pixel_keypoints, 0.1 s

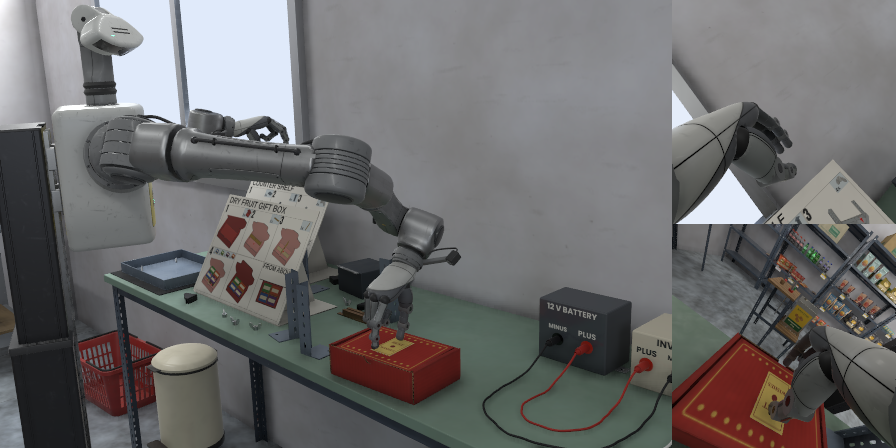R 104 224 1389, -4 99 13, -72 7 -70, 40, tips 12 12 134, 16 90 136, 7 47 81, -11 43 71. L -164 -218 2046, 64 68 37, -69 71 -11, 24, tips 15 -31 135, 25 -71 135, 7 -71 135, -11 -43 71. Base. Camera 613, -5 -98 -22

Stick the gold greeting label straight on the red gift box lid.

R558585494566670495544679492t500500500i500500500m500500500r500500500 L415342500t500500500r500500499 B500500500
